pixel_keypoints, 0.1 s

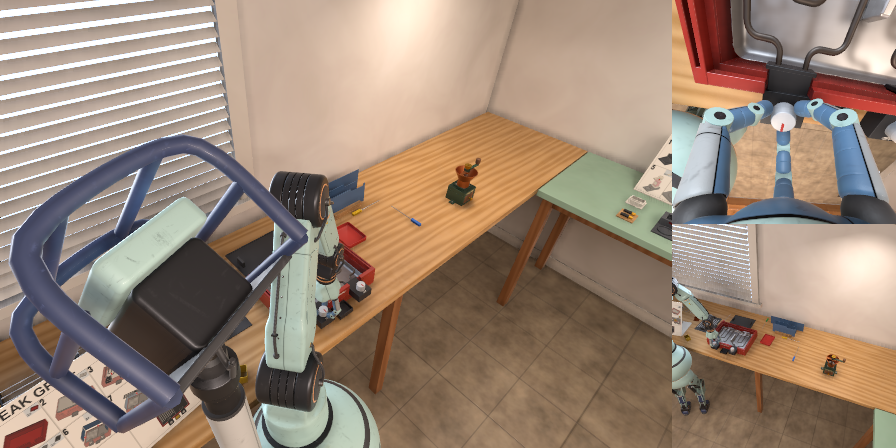R -39 266 1267, -6 75 65, 92 -20 32, 29, tips 0 -23 146, 18 11 146, -21 11 147. Base. Camera 1103, 4 -77 -64

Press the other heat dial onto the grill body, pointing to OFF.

R488588500478631499495622501t500498500i504502500m499501500 B500500500
